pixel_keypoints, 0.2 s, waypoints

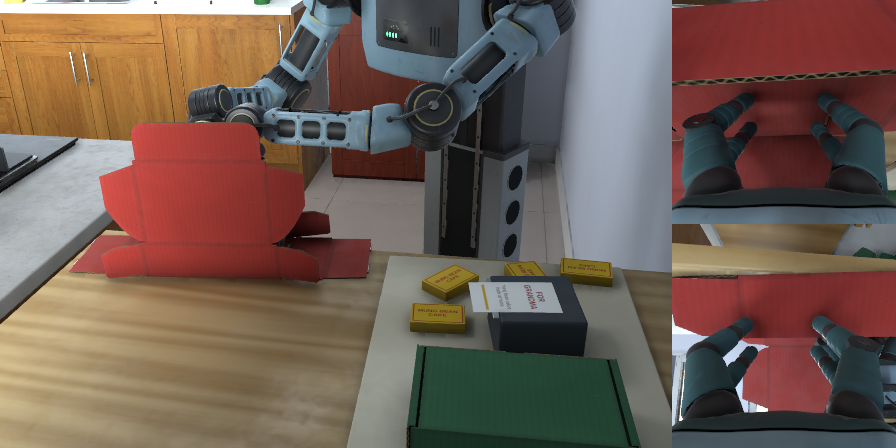R -259 -34 1330, -7 91 -42, 99 2 -13, 61, tips 18 -40 131, 19 38 133, -19 40 131, -19 -40 131. L -148 48 1269, 0 97 26, 99 4 -17, 64, tips 19 42 131, 19 -39 131, -19 -40 131, -19 40 131. Base. Camera 616, -3 -90 -44

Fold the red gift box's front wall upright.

R371378518341459516381460517t501500501i500499499m500500500r500500500 L412437498436540498394538497t500496500i500504500m500500500r500500500 B500500500
